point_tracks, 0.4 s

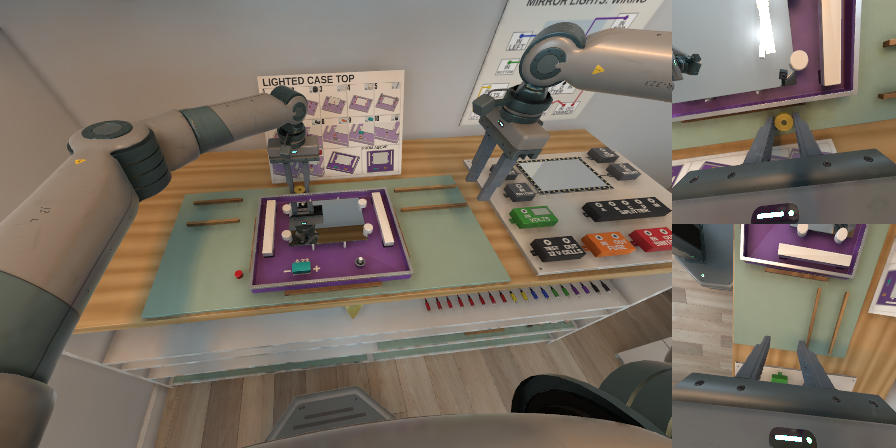R 319 -85 592, 0 63 77, -10 -77 63, 50. L -110 -105 801, -1 63 78, -100 7 -7, 33. Base. Camera 577, 0 -63 -77
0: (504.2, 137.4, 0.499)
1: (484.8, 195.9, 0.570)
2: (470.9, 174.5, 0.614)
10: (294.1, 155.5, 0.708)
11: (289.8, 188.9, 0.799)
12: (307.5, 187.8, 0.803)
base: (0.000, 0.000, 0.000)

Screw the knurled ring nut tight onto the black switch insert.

0: (504.1, 137.4, 0.499)
1: (484.7, 195.9, 0.570)
2: (470.8, 174.5, 0.614)
10: (293.5, 153.2, 0.702)
11: (291.1, 187.1, 0.794)
12: (305.5, 186.2, 0.797)
